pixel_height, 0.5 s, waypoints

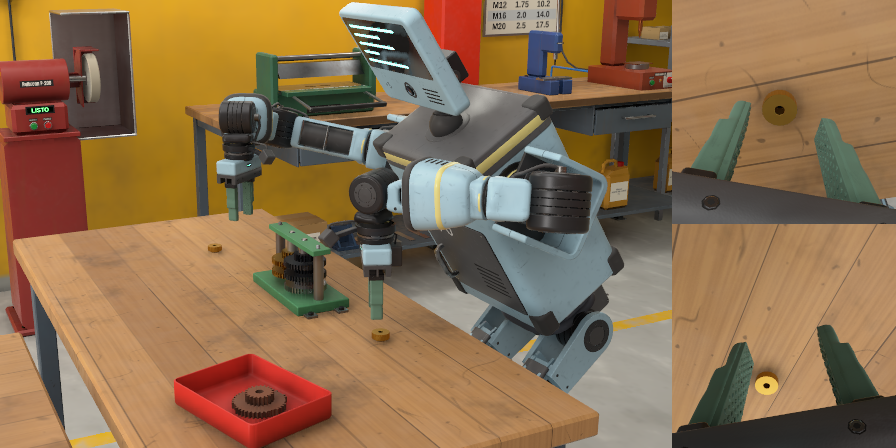R -210 526 1982, 0 100 -1, -43 -1 -90, 50. L 67 581 1544, 1 100 0, -2 0 100, 50. Base. Camera 643, 0 27 96, 100 0 0

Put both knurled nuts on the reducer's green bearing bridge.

R217228053500436501500 L377310053500491500500 B500500500
